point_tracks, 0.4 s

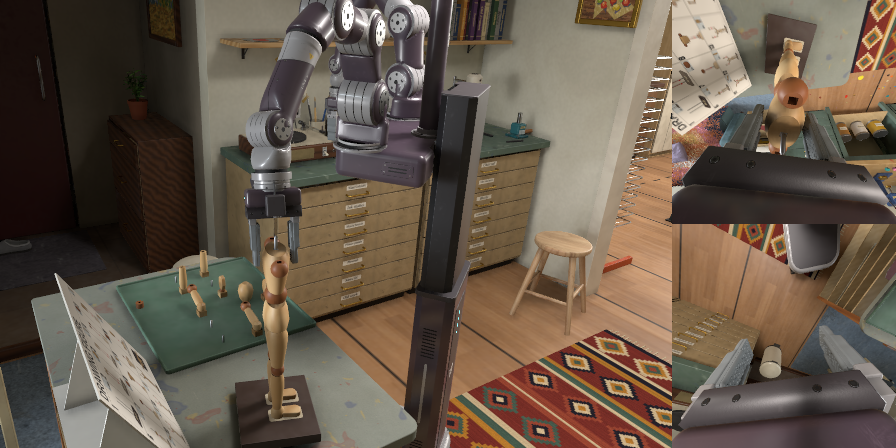R 7 -302 1862, -4 92 39, -38 34 -86, 94. L -108 59 995, 3 99 15, 97 -6 22, 55. Base. Camera 799, 4 -92 -39
0: (338.8, 96.1, 1.816)
1: (343.5, 129.0, 1.911)
2: (330.4, 135.9, 1.814)
10: (271.3, 188.8, 0.977)
11: (295.3, 254.5, 1.003)
12: (253.0, 257.6, 0.986)
base: (0.000, 0.000, 0.000)

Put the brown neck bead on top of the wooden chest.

0: (338.9, 96.1, 1.816)
1: (343.5, 129.0, 1.911)
2: (330.5, 135.9, 1.813)
10: (269.2, 175.3, 0.997)
11: (292.8, 240.0, 1.023)
12: (251.3, 242.8, 1.006)
